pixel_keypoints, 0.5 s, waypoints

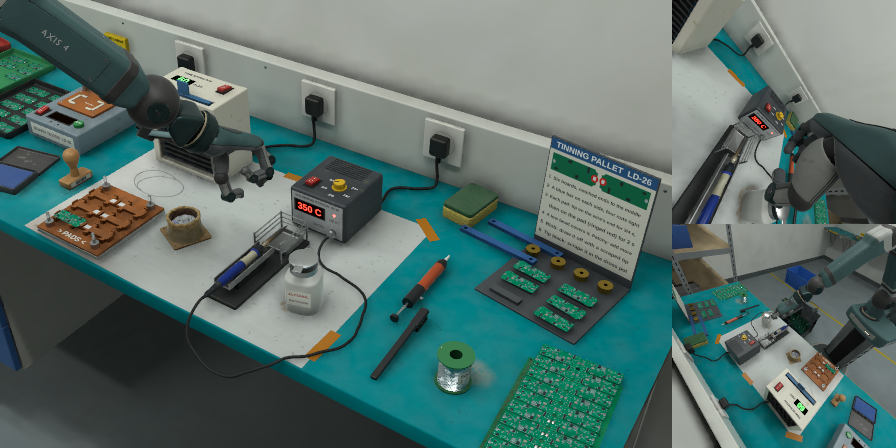R -133 -48 1329, 25 87 43, 74 -46 50, 15, tips 17 26 107, 18 68 108, 7 43 74. Base. Camera 917, 0 -80 -60

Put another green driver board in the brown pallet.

R503410487522522473536509473t500500500i500500500m500500500 B500500500
